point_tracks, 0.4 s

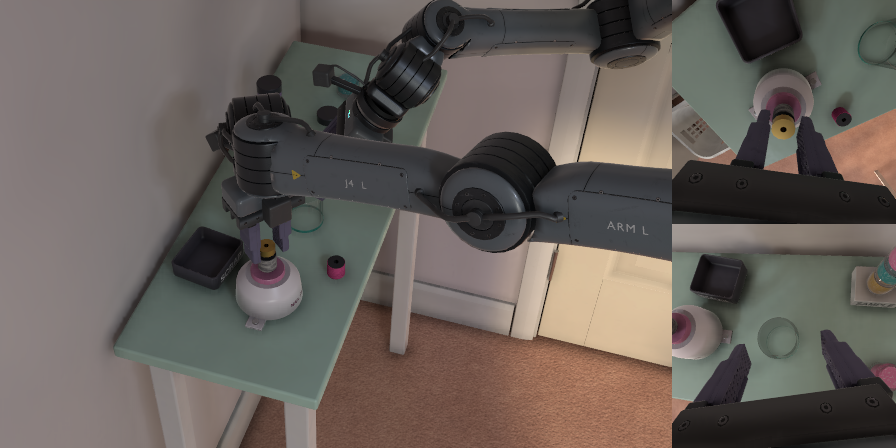R -22 -80 1478, -57 56 60, 4 -71 70, 80. L -93 28 1363, -1 70 71, 85 -37 37, 32. Base. Camera 1094, 1 -70 -71
0: (368.6, 115.9, 1.406)
1: (318.1, 191.6, 1.443)
2: (321.6, 145.3, 1.513)
10: (261.4, 178.0, 1.278)
11: (282.6, 236.6, 1.373)
12: (248.3, 251.4, 1.353)
base: (0.000, 0.000, 0.000)

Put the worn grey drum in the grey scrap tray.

0: (368.5, 115.8, 1.406)
1: (318.0, 191.5, 1.443)
2: (321.5, 145.2, 1.513)
10: (261.3, 178.1, 1.277)
11: (269.8, 239.5, 1.368)
12: (260.7, 248.5, 1.357)
